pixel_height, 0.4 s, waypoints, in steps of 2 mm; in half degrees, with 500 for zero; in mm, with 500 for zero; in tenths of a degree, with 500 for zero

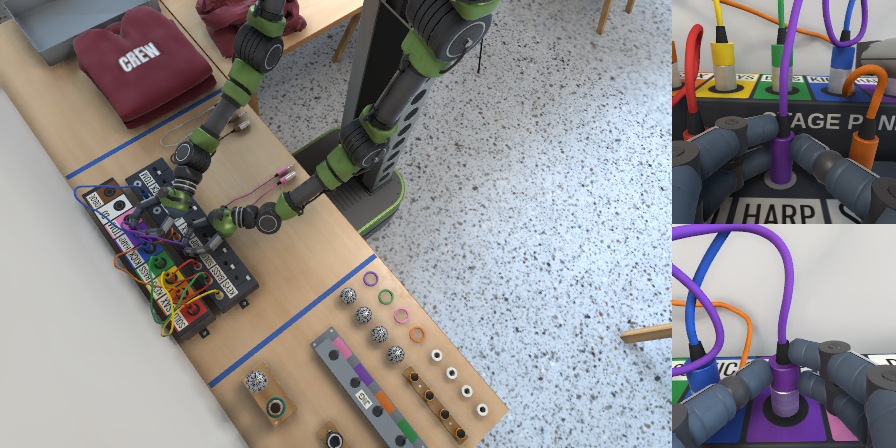R -418 1145 402, -77 14 -63, -64 -7 77, 10, tips 0 -15 143, 12 11 146, -12 14 147. L -297 1193 369, -78 4 -63, -63 6 78, 7, tips 0 12 144, 12 -12 146, -12 -14 147. Base. Camera 2020, 9 93 35, 100 -9 0

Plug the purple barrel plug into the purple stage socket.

R137227438500500499508t500496500i500504500m500504500 L187245414501500500510t500506500i500495500m500494500 B500501500
